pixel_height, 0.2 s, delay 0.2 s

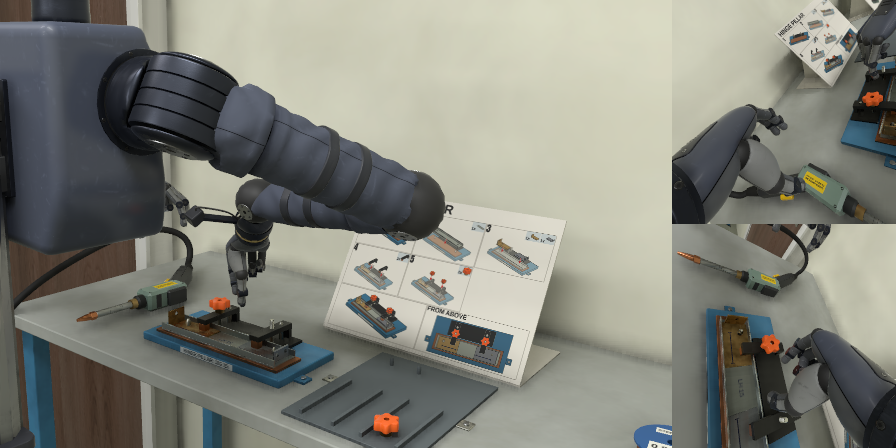R -167 433 1262, 0 100 1, -29 -1 96, 29, tips 15 16 124, 15 77 126, 6 43 75, -10 41 66, -22 39 60. L -358 366 1490, 27 96 -10, -94 24 -22, 74, tips 15 -2 125, 23 -91 125, 7 -91 125, -10 -40 66, -22 -39 59. Base. Camera 535, 1 23 97, 100 -3 0

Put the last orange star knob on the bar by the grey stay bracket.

R268311097499496500501i500500500m500500500r500500500l500500500 L161225169500500500501t500500500m500499500r500500499l500500500 B500500500
